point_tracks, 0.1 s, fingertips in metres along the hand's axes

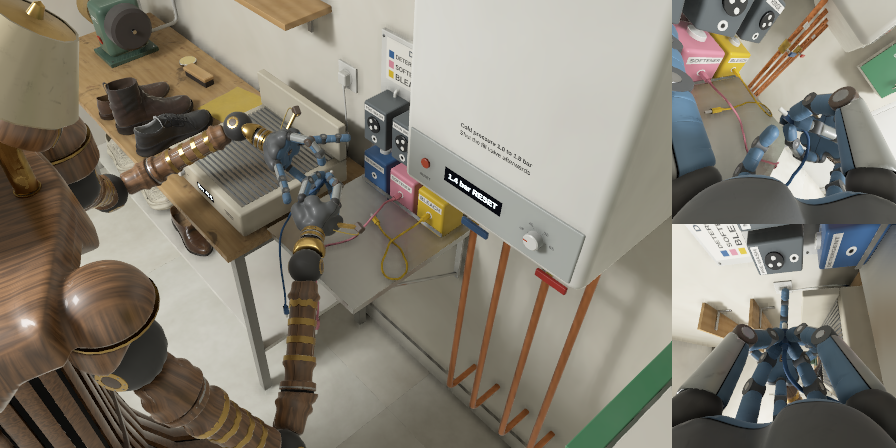R -29 -114 1621, 14 -75 64, -73 36 58, 9, tips 0 -13 178, 15 2 179, 1 15 179, -13 -1 178. L -32 -143 1644, 85 45 -28, 9 -65 -76, 28, tips 0 23 163, 146 0 158, 0 -24 163, -146 0 158. Base. Camera 2115, -4 -71 -70
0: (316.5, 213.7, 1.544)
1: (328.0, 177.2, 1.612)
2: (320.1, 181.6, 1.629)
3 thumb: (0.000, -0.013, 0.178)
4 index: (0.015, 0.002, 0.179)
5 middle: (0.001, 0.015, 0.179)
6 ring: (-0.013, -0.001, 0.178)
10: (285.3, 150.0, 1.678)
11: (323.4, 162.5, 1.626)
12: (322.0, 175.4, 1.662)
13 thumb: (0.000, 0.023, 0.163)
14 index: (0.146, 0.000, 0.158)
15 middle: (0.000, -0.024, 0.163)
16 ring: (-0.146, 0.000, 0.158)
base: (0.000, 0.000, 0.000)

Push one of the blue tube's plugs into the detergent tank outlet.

0: (315.3, 211.0, 1.547)
1: (327.3, 177.9, 1.624)
2: (322.4, 181.6, 1.637)
3 thumb: (0.000, 0.012, 0.161)
4 index: (-0.023, 0.000, 0.150)
5 middle: (0.000, -0.022, 0.151)
6 ring: (0.023, 0.000, 0.150)
10: (285.7, 142.5, 1.676)
11: (321.4, 161.6, 1.628)
12: (318.5, 173.2, 1.667)
13 thumb: (0.000, 0.023, 0.162)
14 index: (0.146, 0.000, 0.157)
15 middle: (0.000, -0.025, 0.163)
16 ring: (-0.147, 0.000, 0.157)
